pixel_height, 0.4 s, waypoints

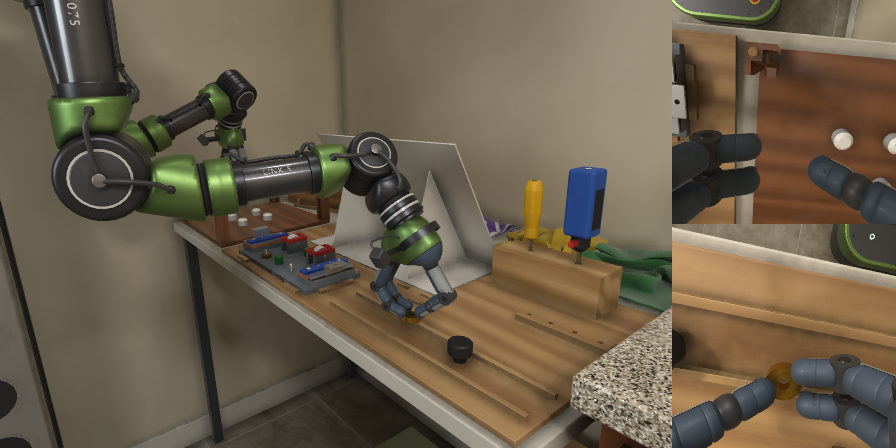R 99 324 614, 1 100 -1, -79 2 62, 10, tips 0 -14 129, 12 13 131, -12 14 131. L -273 207 1167, 0 100 0, -57 1 82, 28, tips 0 23 129, 12 -22 131, -12 -22 130. Base. Camera 366, -1 28 96, 100 5 0

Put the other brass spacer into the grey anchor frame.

R365271084500471500490t500506496i500495497m500496498 L234180159500500500499t500500500i500500500m500500500 B500500500
